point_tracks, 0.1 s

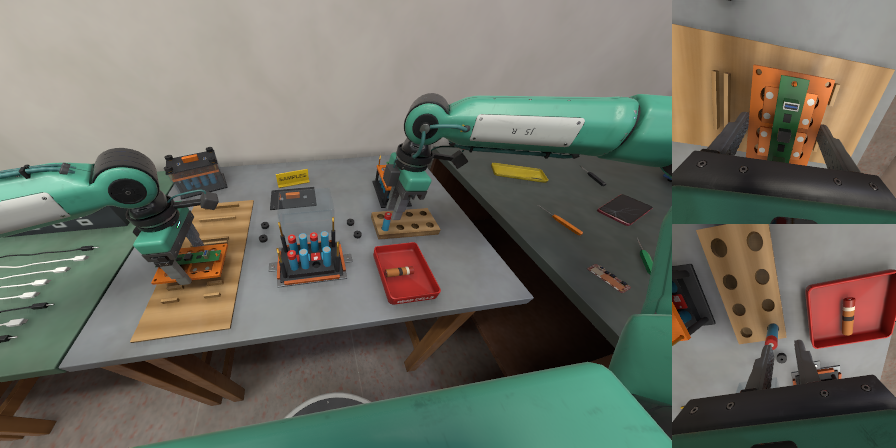R 139 -34 536, -9 72 69, 14 70 -70, 27. L -314 78 484, 0 71 71, 15 70 -70, 85. Base. Head -8 45. Camera 456, 0 -71 -71
0: (409.5, 163.8, 0.453)
1: (390.2, 202.7, 0.552)
2: (396.5, 215.6, 0.519)
10: (159.3, 219.3, 0.399)
11: (181.8, 280.6, 0.447)
12: (196.8, 240.6, 0.521)
base: (0.000, 0.000, 0.000)
head: (-0.144, 0.779)

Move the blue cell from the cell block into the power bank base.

0: (401.1, 162.7, 0.462)
1: (387.5, 200.8, 0.563)
2: (393.6, 213.3, 0.530)
10: (159.0, 219.2, 0.399)
11: (182.5, 278.4, 0.450)
12: (196.1, 242.2, 0.517)
head: (-0.142, 0.779)
